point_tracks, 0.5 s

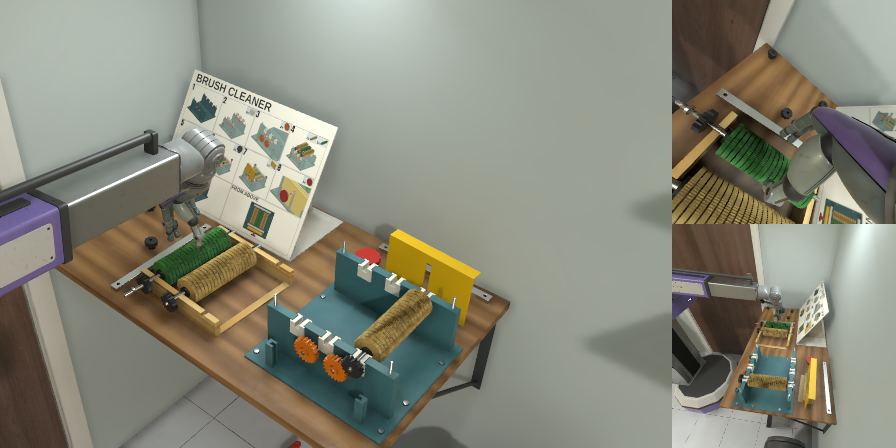R -306 28 1431, 15 89 44, -75 -19 64, 66, tips 15 7 122, 24 88 123, 6 88 123, -8 31 79, -18 32 70. Base. Camera 955, 5 -81 -59
0: (169.1, 183.0, 1.378)
1: (197.3, 241.1, 1.403)
2: (171.6, 232.6, 1.458)
3: (0.015, 0.007, 0.122)
4: (0.024, 0.088, 0.123)
5: (0.006, 0.088, 0.123)
6: (-0.008, 0.031, 0.079)
7: (-0.018, 0.032, 0.070)
base: (0.000, 0.000, 0.000)

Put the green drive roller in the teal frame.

0: (174.3, 201.0, 1.394)
1: (202.1, 258.2, 1.420)
2: (176.3, 249.1, 1.475)
6: (-0.008, 0.031, 0.078)
